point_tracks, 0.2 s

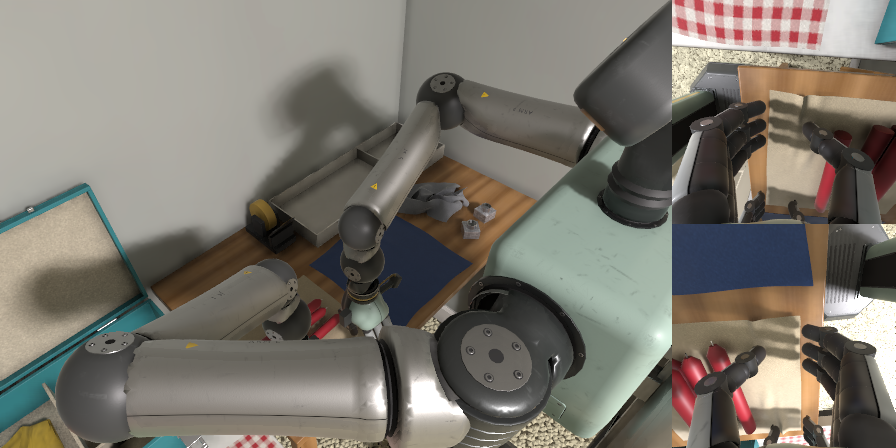R 58 235 998, 5 73 68, 69 46 -56, 41, tips 0 -30 145, 23 29 147, 0 29 147, -23 29 147. L -66 320 914, 5 73 68, -70 -46 55, 41, tips 0 30 144, 23 -29 146, 0 -29 147, -23 -29 146. Base. Camera 886, -3 -72 -69
0: (362.4, 300.6, 0.917)
1: (352.7, 328.5, 1.015)
2: (374.2, 346.1, 0.981)
3: (0.000, -0.030, 0.145)
4: (0.023, 0.029, 0.147)
5: (0.000, 0.029, 0.147)
6: (-0.023, 0.029, 0.147)
10: (293.5, 358.1, 0.833)
11: (289.7, 382.5, 0.931)
12: (311.1, 403.7, 0.897)
13: (0.000, 0.030, 0.144)
14: (0.023, -0.029, 0.146)
15: (0.000, -0.029, 0.147)
16: (-0.023, -0.029, 0.146)
base: (0.000, 0.000, 0.000)

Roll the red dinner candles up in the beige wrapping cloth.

0: (362.4, 302.4, 0.921)
1: (352.8, 330.0, 1.019)
2: (374.1, 347.5, 0.985)
4: (0.023, 0.028, 0.146)
5: (0.000, 0.028, 0.146)
10: (293.8, 359.6, 0.837)
11: (290.1, 383.7, 0.935)
12: (311.3, 404.9, 0.901)
13: (0.000, 0.031, 0.144)
15: (0.000, -0.028, 0.147)
16: (-0.023, -0.028, 0.146)
